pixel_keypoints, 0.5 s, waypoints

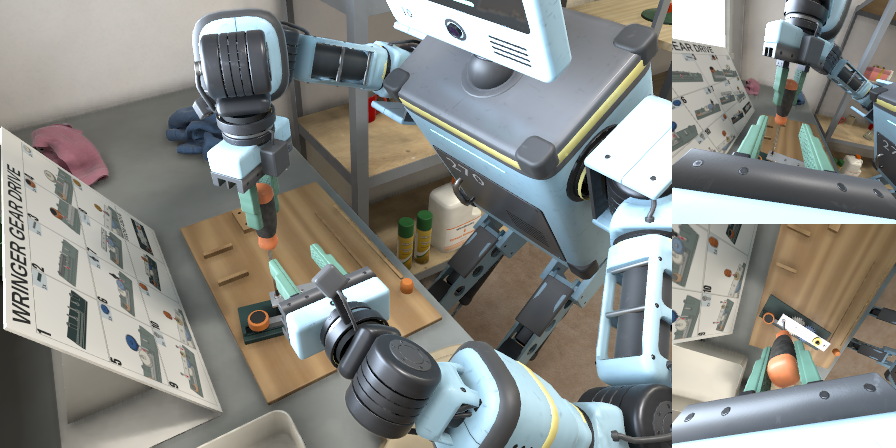R -100 -17 715, 5 77 63, 47 -58 67, 29. L -46 48 638, -47 -49 73, 88 -33 35, 44. Base. Camera 1466, -4 -77 -64

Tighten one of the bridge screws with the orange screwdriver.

R415368504420482528435483479 L509650500485543500437572500 B500500500
